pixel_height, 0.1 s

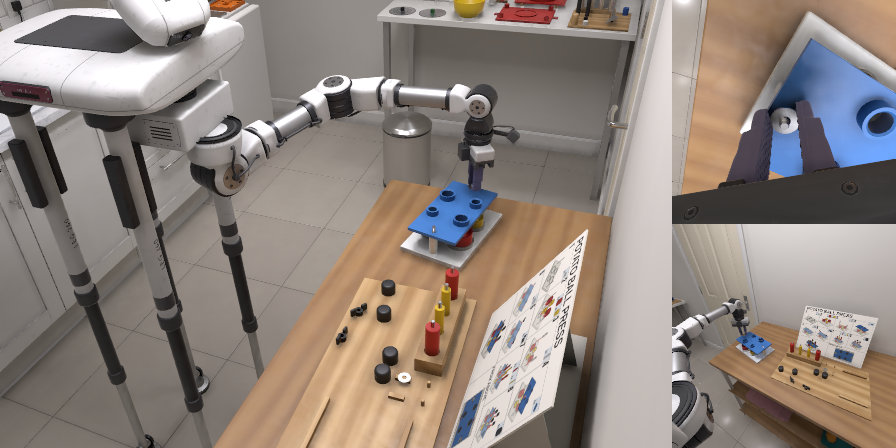R 300 872 1370, 0 100 0, 15 0 -99, 21. Base. Camera 967, -3 58 81, 100 6 0

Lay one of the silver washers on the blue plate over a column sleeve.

R473185087500500500513 B500500500
